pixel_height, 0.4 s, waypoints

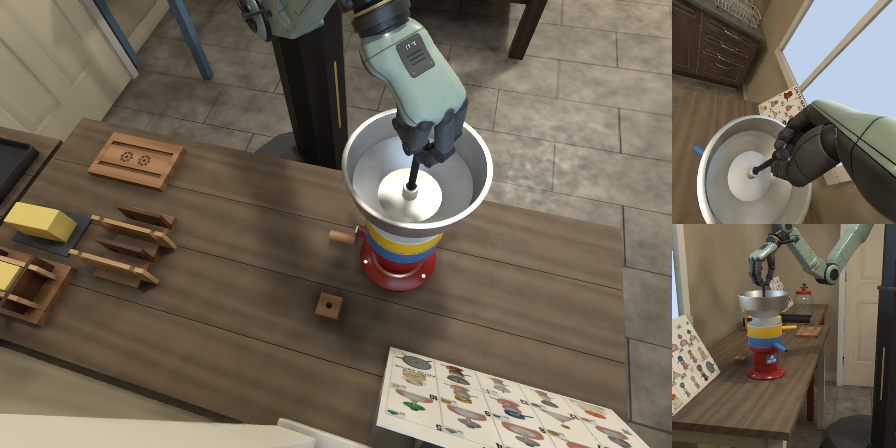R 91 439 354, 1 100 -2, 59 -2 -81, 17, tips 20 35 149, 31 72 150, 9 71 150, -13 51 68. Base. Camera 847, -6 88 46, 100 6 0

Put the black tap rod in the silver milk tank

R418146396500500500485t501515496i499493498m499492497r500499500
